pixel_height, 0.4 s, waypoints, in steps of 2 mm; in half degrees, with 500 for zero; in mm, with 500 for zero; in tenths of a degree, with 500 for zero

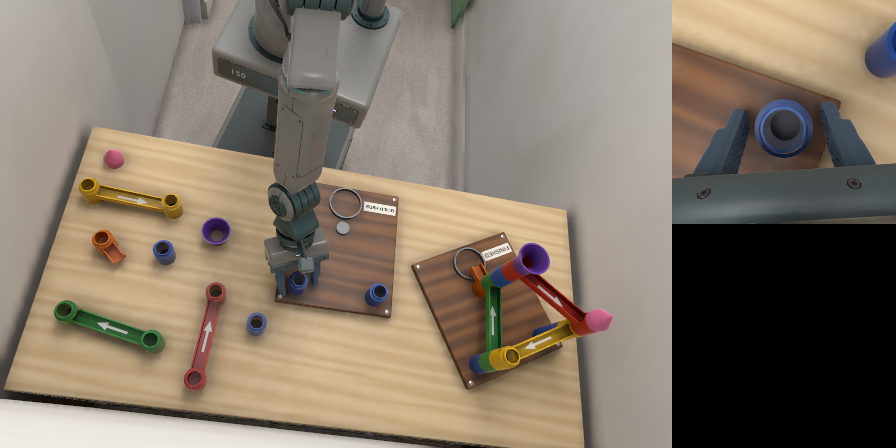R 93 967 254, 14 89 -44, -95 0 -30, 56. Base. Camera 1769, 16 92 37, 99 -17 0

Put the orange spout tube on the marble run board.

R289271436500516500500
